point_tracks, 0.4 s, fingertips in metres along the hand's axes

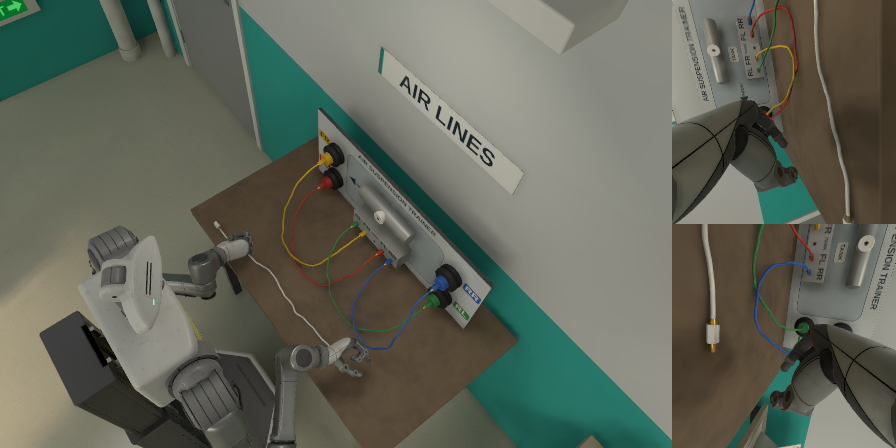R 81 429 1603, 71 64 29, 47 -74 48, 20, tips 14 26 134, 16 76 135, 7 47 80, -11 44 71. L -333 47 1838, -13 -45 89, -99 11 -9, 19, tips 15 -26 134, 16 -76 135, 7 -47 80, -11 -43 71. Base. Camera 2493, 1 -50 -87
0: (333.6, 342.0, 1.568)
1: (358.9, 370.7, 1.593)
2: (364.8, 359.3, 1.613)
3 thumb: (0.014, 0.026, 0.134)
4 index: (0.016, 0.076, 0.135)
5 middle: (0.007, 0.047, 0.080)
6 ring: (-0.011, 0.044, 0.071)
10: (237.9, 253.7, 1.732)
11: (233.3, 237.1, 1.837)
12: (244.7, 235.8, 1.840)
13 thumb: (0.015, -0.026, 0.134)
14 index: (0.016, -0.076, 0.135)
15 middle: (0.007, -0.047, 0.080)
16 ring: (-0.011, -0.043, 0.071)
base: (0.000, 0.000, 0.000)

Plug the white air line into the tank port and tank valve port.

0: (321.9, 335.2, 1.630)
1: (341.9, 367.6, 1.646)
2: (350.1, 358.0, 1.662)
6 ring: (-0.011, 0.044, 0.070)
10: (224.4, 241.4, 1.788)
11: (214.8, 227.9, 1.887)
12: (225.6, 224.7, 1.895)
14 index: (0.016, -0.075, 0.135)
